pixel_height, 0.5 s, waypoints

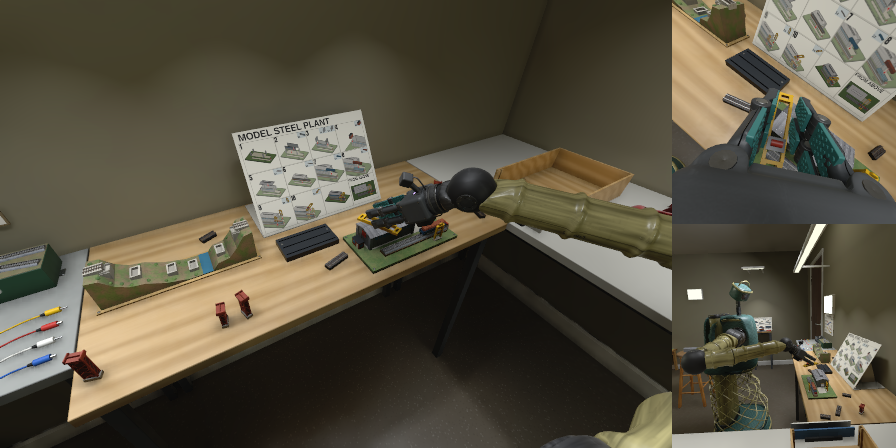R 108 442 610, -67 59 46, 57 0 82, 25. Base. Head -22 38. Camera 574, 0 61 79, 100 0 0

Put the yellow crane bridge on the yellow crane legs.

R421199127500542500490 B500500500
